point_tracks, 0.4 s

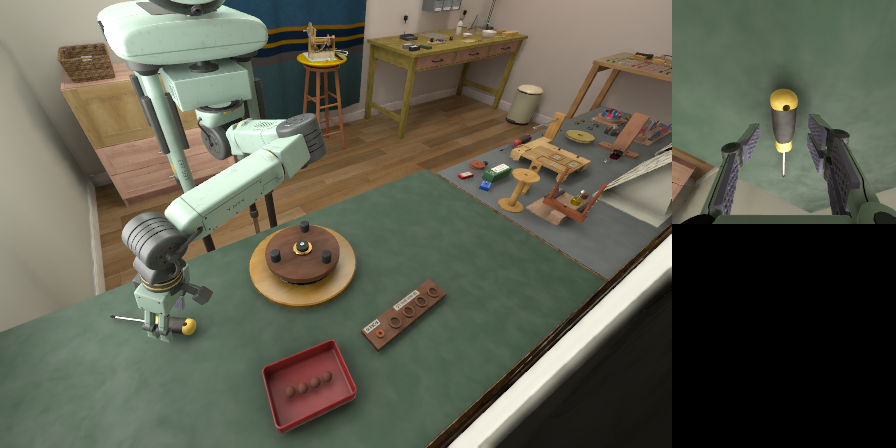R -345 195 632, -28 69 67, -15 66 -74, 60. Base. Camera 619, 2 -74 -67
0: (163.5, 284.8, 0.552)
1: (179.6, 300.5, 0.662)
2: (158.1, 334.5, 0.603)
base: (0.000, 0.000, 0.000)

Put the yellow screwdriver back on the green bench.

0: (148.1, 258.6, 0.504)
1: (168.2, 280.1, 0.614)
2: (143.7, 314.9, 0.555)
